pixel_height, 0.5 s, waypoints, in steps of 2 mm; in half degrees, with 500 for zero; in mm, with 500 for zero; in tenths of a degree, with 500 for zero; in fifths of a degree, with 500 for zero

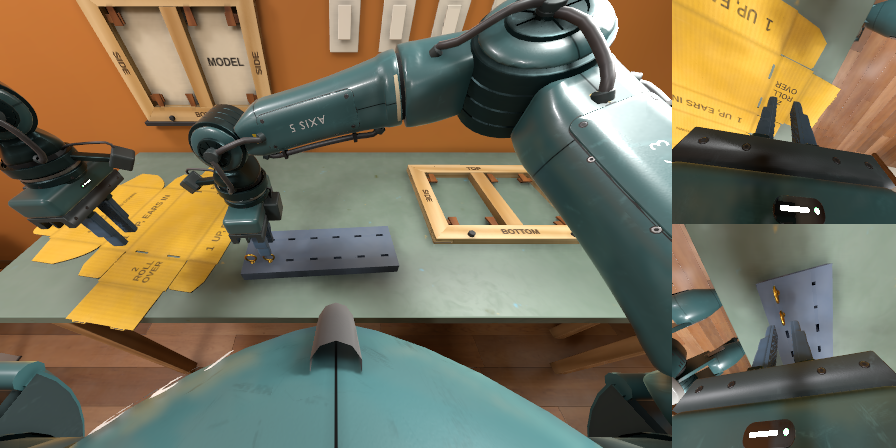R -133 336 262, 0 100 1, -6 -1 100, 20. L -375 298 256, 0 100 1, 5 1 -100, 20. Base. Head 0 47. Camera 1217, 0 73 68, 100 0 0

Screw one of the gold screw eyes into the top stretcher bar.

R267254422498501500493 L121232460 B500500500
